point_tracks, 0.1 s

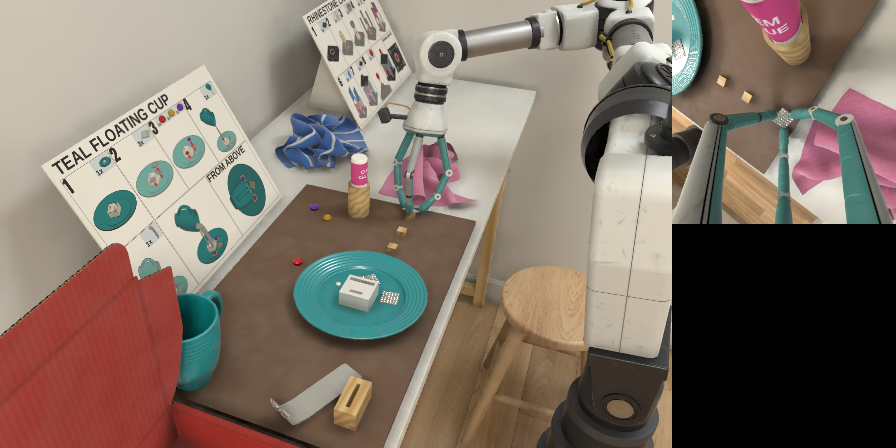R 149 -35 1222, -12 94 31, 39 -25 89, 25, tips 0 -19 199, 16 9 199, -17 9 199. Base. Camera 689, 0 -82 -57
0: (421.2, 144.7, 1.185)
1: (408.1, 207.5, 1.202)
2: (414.5, 202.5, 1.242)
3: (0.000, -0.019, 0.199)
4: (0.016, 0.009, 0.199)
5: (-0.017, 0.009, 0.199)
base: (0.000, 0.000, 0.000)

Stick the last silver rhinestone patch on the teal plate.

0: (421.6, 143.8, 1.184)
1: (409.6, 205.8, 1.208)
2: (413.8, 202.5, 1.235)
3: (0.000, -0.015, 0.198)
4: (0.011, 0.006, 0.197)
5: (-0.011, 0.006, 0.197)
